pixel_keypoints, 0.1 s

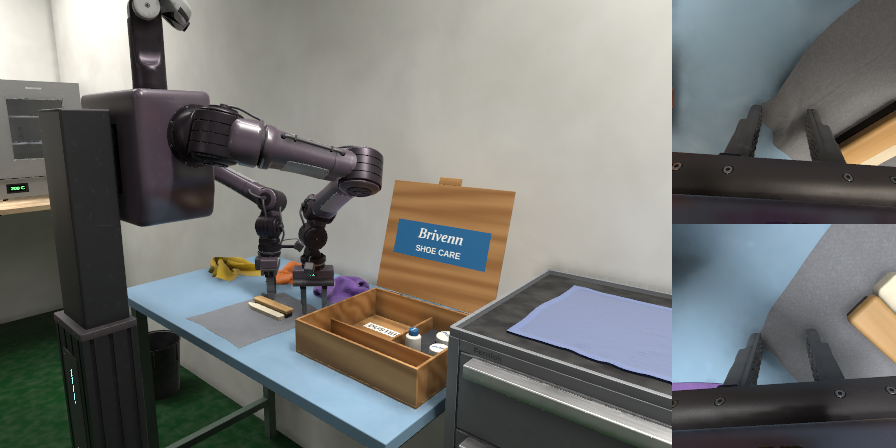R -61 236 1329, 1 98 21, -100 1 -1, 42. L -195 210 1453, 1 98 21, 2 21 -98, 42. Base. Camera 523, 0 -98 -21

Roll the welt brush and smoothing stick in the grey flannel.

R476565500485626500466627500 L434546498434608501437599495 B500500500
